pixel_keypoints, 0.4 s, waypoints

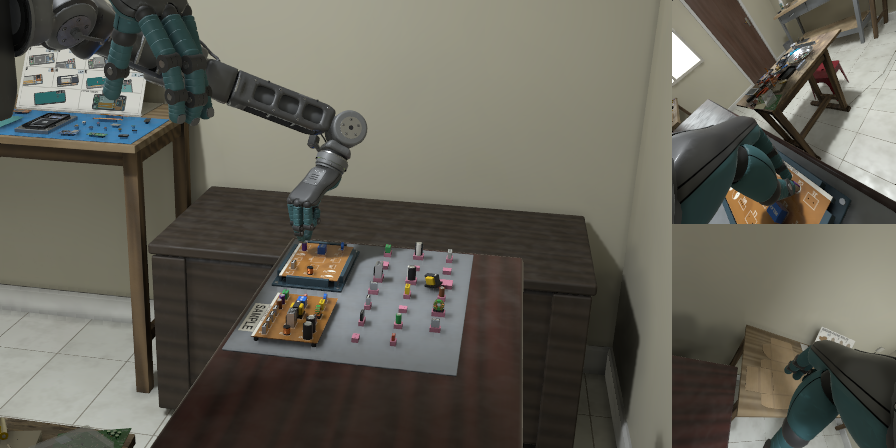R -163 -114 824, -2 94 34, 78 23 -58, 96, tips 15 -12 123, 21 106 124, 4 106 125, -13 107 122. L -62 22 1811, -2 94 35, 62 -26 74, 0, tips 15 -40 124, 16 -54 126, 6 -44 74, -10 -40 66. Base. Camera 682, 2 -94 -34

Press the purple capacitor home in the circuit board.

R312120500t500500500 L469430500t501491498i502510498m500500497r500500497 B500500500
